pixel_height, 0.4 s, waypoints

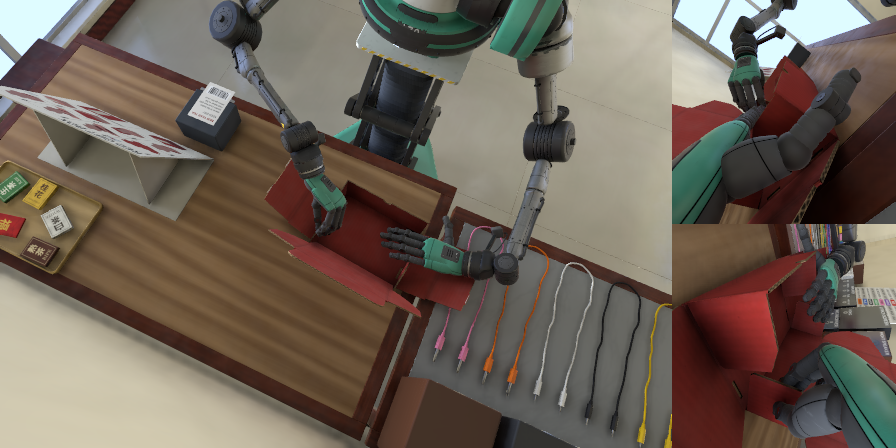R -5 914 319, -26 77 -59, 91 -1 -41, 0, tips 13 42 123, 21 55 125, 4 54 125, -12 52 122, -27 51 109. L 215 962 253, -51 86 -3, 78 44 -45, 91, tips 117 -42 41, 25 -143 97, 4 -153 102, -17 -144 98, -39 -123 84. Base. Camera 975, 3 94 34, 100 -3 0

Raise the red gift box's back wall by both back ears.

R323223048493500505500t503514495i499491496m500496498r500497499l500500500 L410258013500500500501t500500500i503500500m500500500r500500500 B500500500
